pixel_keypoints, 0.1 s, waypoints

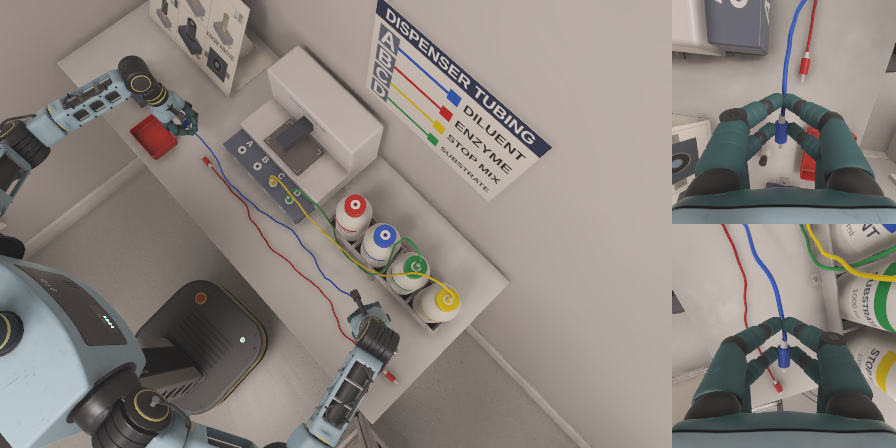R 76 230 1045, -2 1 100, 89 -45 3, 0, tips 19 -8 132, 19 6 132, -19 12 130, -19 -13 130. L -420 -275 1195, 24 35 91, -66 74 -11, 0, tips 18 5 131, 19 -7 132, -19 -15 130, -19 10 131. Base. Camera 1197, 1 -26 -97

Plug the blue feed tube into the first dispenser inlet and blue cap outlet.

R535660438528620441536616439t500528482i500461470m500464476r500536476 L313317478349358467353348466t500473482i500539470m500537477r500464474 B500500500
